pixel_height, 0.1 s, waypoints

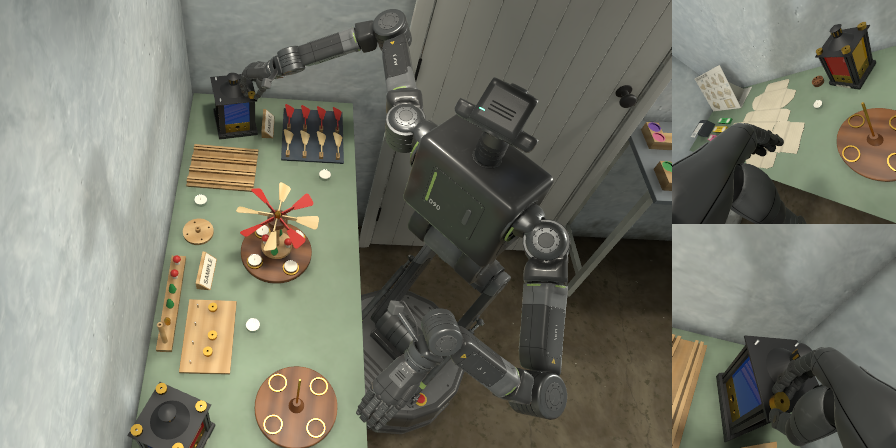R -132 1343 1435, -10 99 5, -88 -11 46, 15, tips 15 32 124, 24 62 125, 7 64 125, -9 40 60, -21 39 55. L 223 1234 434, 0 100 0, 74 0 67, 96, tips 15 12 123, 21 -106 124, 4 -106 125, -13 -107 122, -28 -104 102. Base. Camera 1521, 8 81 57, 99 -10 0

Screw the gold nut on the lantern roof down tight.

R251093178501547500486t501515495i498493498m499492497r500501497l500501498 L381394287500500500500 B500500500
